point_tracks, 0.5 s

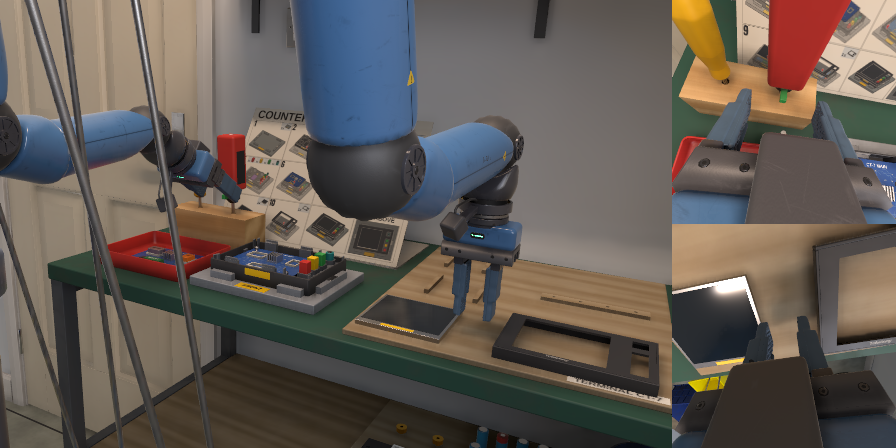R 191 114 830, -4 97 25, 89 15 -43, 30. L -225 -63 1145, 35 39 85, 89 15 -43, 70. Base. Camera 357, 4 -97 -25
0: (482.2, 221.5, 0.800)
1: (455.7, 302.2, 0.840)
2: (491.6, 309.8, 0.819)
10: (180.9, 159.7, 1.043)
11: (235.9, 192.8, 1.126)
12: (197.8, 186.9, 1.165)
base: (0.000, 0.000, 0.000)

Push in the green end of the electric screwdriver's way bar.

0: (482.1, 221.6, 0.800)
1: (455.7, 302.2, 0.841)
2: (491.6, 309.8, 0.819)
10: (183.7, 170.4, 1.053)
11: (226.5, 200.6, 1.148)
12: (210.4, 198.0, 1.164)
